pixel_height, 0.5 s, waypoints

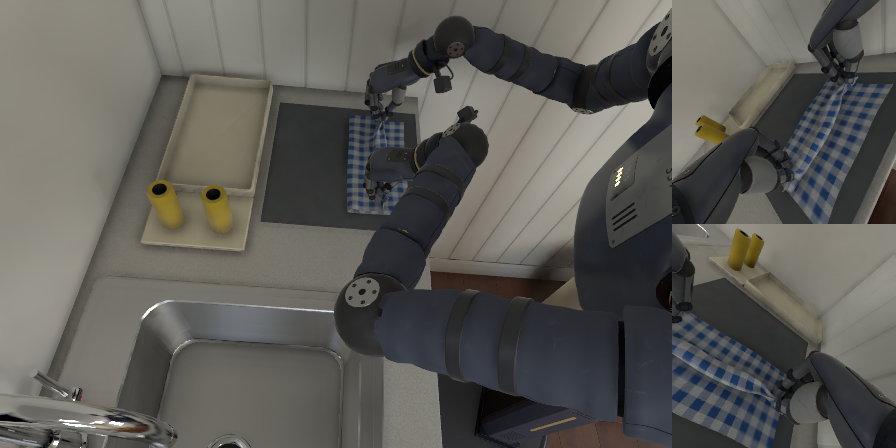R 146 691 713, 0 100 0, -100 0 7, 0, tips 15 38 125, 21 51 126, 4 49 126, -12 47 122, -28 49 109. L 143 691 516, 0 100 0, 88 0 -47, 0, tips 16 -44 125, 21 -58 125, 3 -50 127, -13 -47 122, -27 -49 109. Base. Camera 742, 6 85 53, 100 -7 0

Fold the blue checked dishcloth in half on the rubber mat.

R382122027500500500500t501514495i499492497m500495497r500501500l500500500 L386195026500500500501t499487495i499505498m501507497r500500501l500500500 B500500500
